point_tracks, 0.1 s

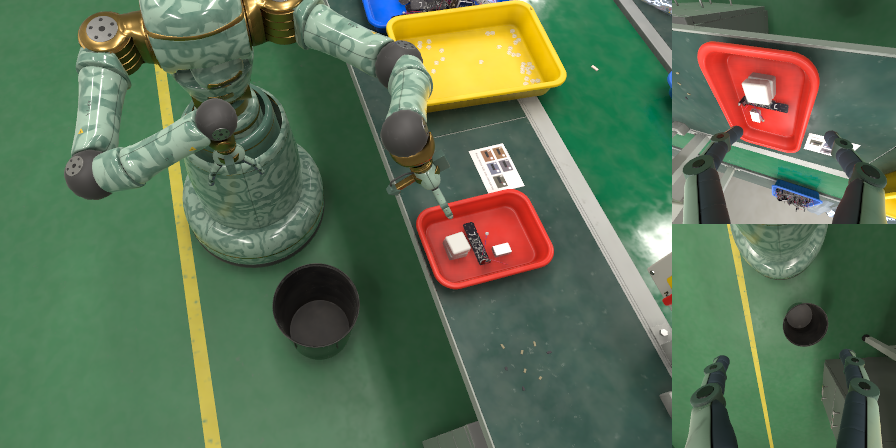R -194 -93 957, 1 45 89, 97 -23 11, 83, tips 0 -50 96, 0 49 97. L 176 -43 828, 46 49 74, -23 -74 64, 64, tips 0 38 96, 0 -37 97. Camera 1577, -1 -45 -89
0: (222.4, 138.1, 0.849)
1: (209.0, 181.2, 0.951)
2: (261.5, 169.5, 0.962)
3: (0.000, -0.050, 0.096)
4: (0.000, 0.049, 0.097)
10: (415.8, 154.7, 0.739)
11: (431.0, 180.2, 0.855)
12: (449.3, 215.4, 0.801)
13: (0.000, 0.038, 0.096)
14: (0.000, -0.037, 0.097)

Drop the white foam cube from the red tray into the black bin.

0: (223.8, 141.4, 0.859)
1: (210.5, 183.8, 0.961)
2: (262.4, 172.0, 0.972)
10: (416.2, 155.0, 0.740)
11: (431.3, 180.4, 0.855)
12: (449.6, 215.7, 0.802)
14: (0.000, -0.037, 0.096)
